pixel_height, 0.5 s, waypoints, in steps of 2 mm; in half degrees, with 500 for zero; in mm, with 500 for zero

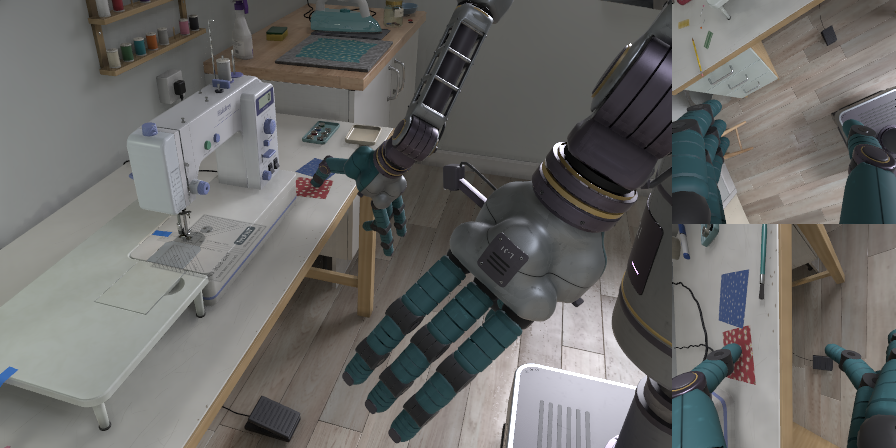R 21 763 1310, -41 75 52, 75 60 -26, 147, tips 0 -90 232, 37 164 206, 0 85 235, -37 164 206. L 129 485 493, -36 92 13, 70 18 70, 202, tips 0 120 232, 37 -117 235, 0 -116 235, -37 -117 234. Camera 1472, 0 53 85, 100 0 0

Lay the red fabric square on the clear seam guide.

R366207353500500499485t500505501i500501500m500501500r500501500 L448349494i500500500m500500500r500500500
